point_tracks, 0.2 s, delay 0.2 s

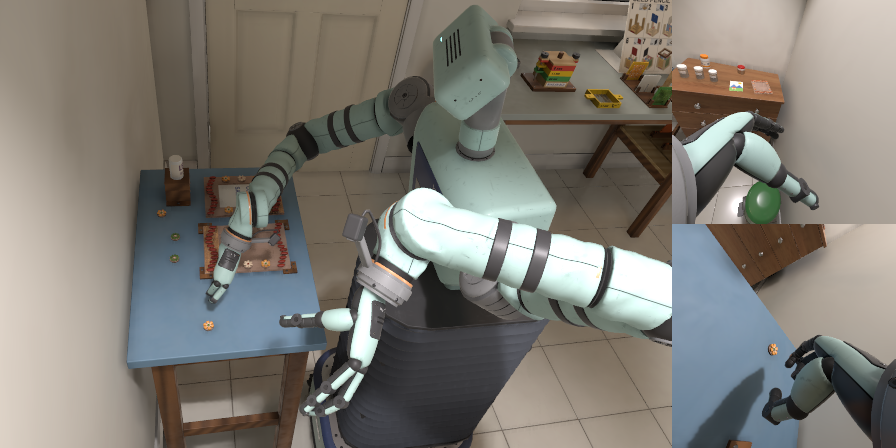R -262 143 1194, -48 57 67, -15 70 -70, 21, tips 14 16 91, 14 63 91, 6 37 62. L -41 154 612, -89 39 22, -28 -87 41, 81, tips 13 10 103, 18 -89 104, 3 -89 105. Base. Camera 1023, 13 -70 -71
0: (233.7, 260.2, 1.114)
1: (216.5, 281.7, 1.209)
2: (210.6, 296.7, 1.180)
3: (0.014, 0.016, 0.091)
4: (0.014, 0.063, 0.091)
5: (0.006, 0.037, 0.062)
10: (397.0, 324.0, 0.585)
11: (286.5, 319.5, 0.632)
12: (309.5, 407.8, 0.591)
13: (0.013, 0.010, 0.103)
14: (0.018, -0.089, 0.104)
15: (0.003, -0.089, 0.105)
base: (0.000, 0.000, 0.000)

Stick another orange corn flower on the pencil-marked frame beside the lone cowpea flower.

0: (227.0, 284.6, 1.082)
1: (207.2, 306.5, 1.172)
2: (203.1, 322.9, 1.143)
3: (0.014, 0.015, 0.091)
4: (0.014, 0.062, 0.091)
10: (397.2, 324.4, 0.585)
11: (286.7, 319.7, 0.632)
12: (309.6, 408.2, 0.591)
